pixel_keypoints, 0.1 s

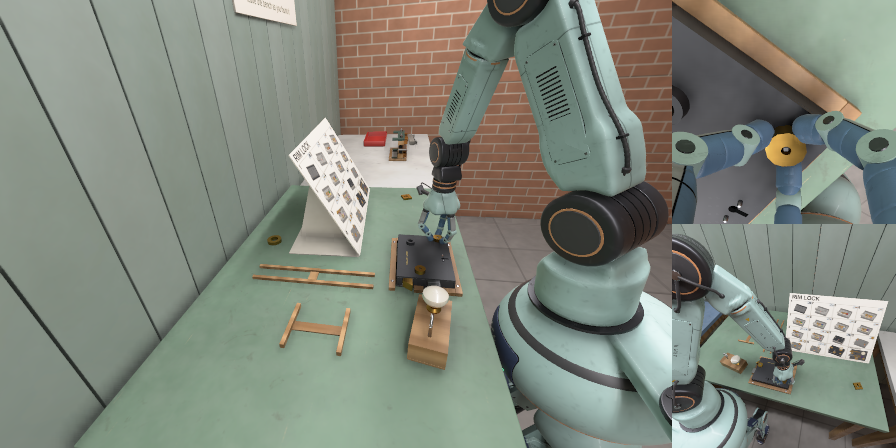R 293 37 870, 5 87 49, 100 -1 -10, 19, tips 0 -16 146, 17 5 146, -14 13 146. Base. Camera 524, -6 -87 -49

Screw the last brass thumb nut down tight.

R604461499595517500603518499t500517491i476492486m520483486
